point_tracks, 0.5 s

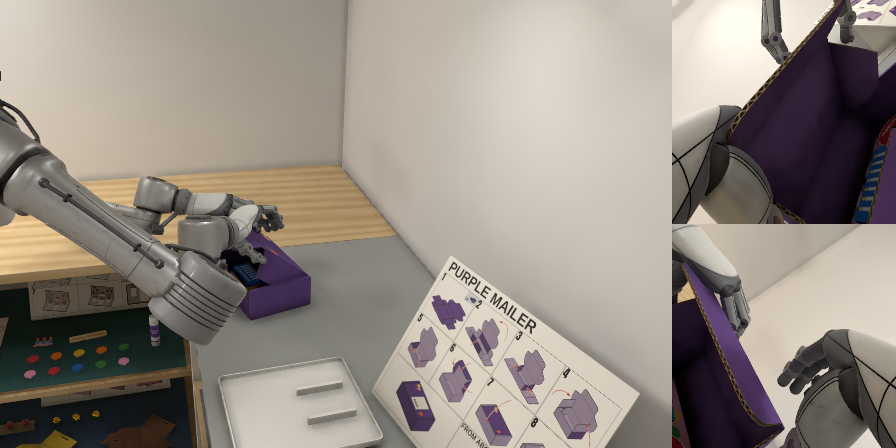R -154 42 1420, 46 53 72, 18 -84 50, 66, tips 12 11 134, 25 93 135, 7 94 135, -12 94 131. L -225 22 1594, 62 60 51, -78 38 51, 69, tips 12 -9 134, 25 -95 135, 7 -94 135, -12 -94 131. Base. Camera 817, 3 -90 -43
0: (232.6, 212.4, 1.334)
1: (259.2, 259.6, 1.398)
2: (268.6, 225.6, 1.442)
3: (0.012, 0.011, 0.134)
4: (0.025, 0.093, 0.135)
5: (0.007, 0.094, 0.135)
6: (-0.012, 0.094, 0.131)
10: (206.7, 201.8, 1.533)
11: (229.6, 238.8, 1.616)
12: (255.4, 225.2, 1.571)
13: (0.012, -0.009, 0.134)
14: (0.025, -0.095, 0.135)
15: (0.007, -0.094, 0.135)
16: (-0.012, -0.094, 0.131)
base: (0.000, 0.000, 0.000)

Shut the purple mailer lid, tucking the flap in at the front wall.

0: (217.7, 178.0, 1.328)
1: (238.9, 231.1, 1.387)
2: (258.0, 198.7, 1.428)
3: (0.012, 0.009, 0.134)
4: (0.025, 0.093, 0.136)
10: (207.0, 206.1, 1.538)
11: (229.9, 242.5, 1.621)
12: (255.2, 229.3, 1.577)
14: (0.025, -0.092, 0.135)
